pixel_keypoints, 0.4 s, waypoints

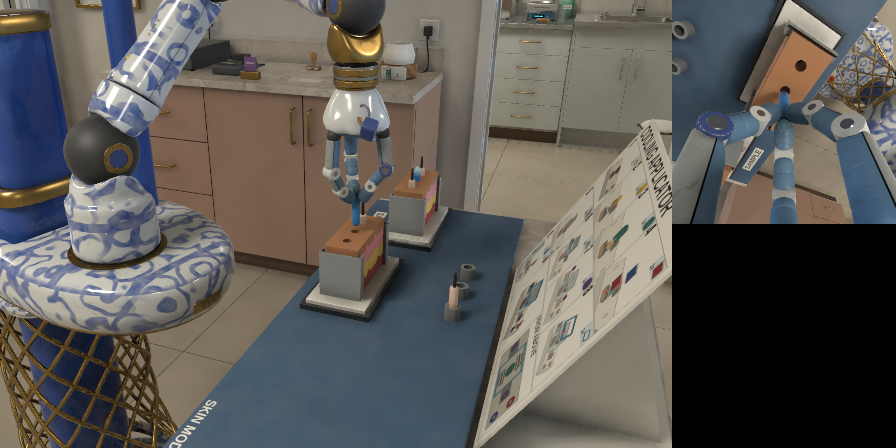R 28 -45 862, 1 91 41, -93 -14 34, 7, tips 0 -12 146, 10 6 146, -10 6 146. Base. Camera 473, 0 -91 -41

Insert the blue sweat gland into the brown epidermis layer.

R520330500525456502512453499t500508496i490494494m510495495 B500500500
